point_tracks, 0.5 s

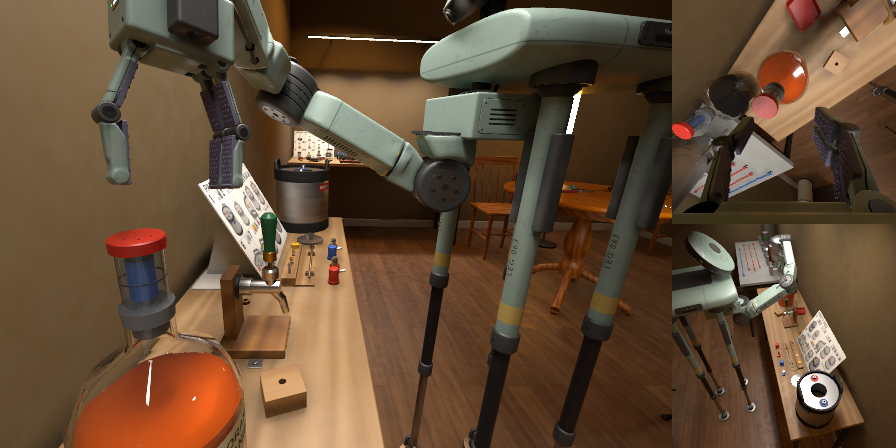R -137 -47 280, -1 100 7, 68 -4 73, 75. Base. Camera 403, 3 -96 -29
0: (173.5, 24.7, 0.271)
1: (112.0, 164.1, 0.245)
2: (227.5, 172.7, 0.314)
base: (0.000, 0.000, 0.000)

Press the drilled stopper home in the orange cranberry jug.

0: (253.9, 44.2, 0.328)
1: (189.2, 143.4, 0.283)
2: (274.4, 171.7, 0.354)
